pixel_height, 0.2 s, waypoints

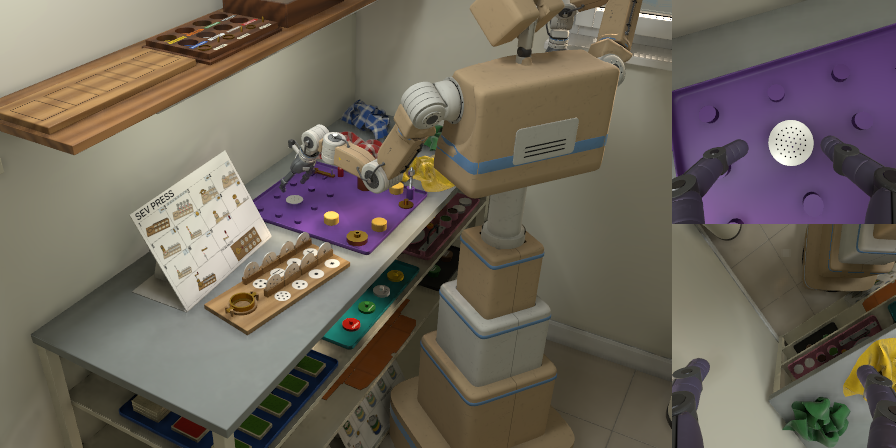R 702 958 2356, 0 100 0, -92 0 -39, 126, tips 0 -74 146, 0 74 147. L -143 1206 2168, -33 88 35, 73 0 68, 64, tips 0 41 146, 0 -40 146. Base. Camera 1285, 0 53 85, 100 0 0

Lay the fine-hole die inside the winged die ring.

R550089327 L294187060502507501499t500500500i500500500 B500500500
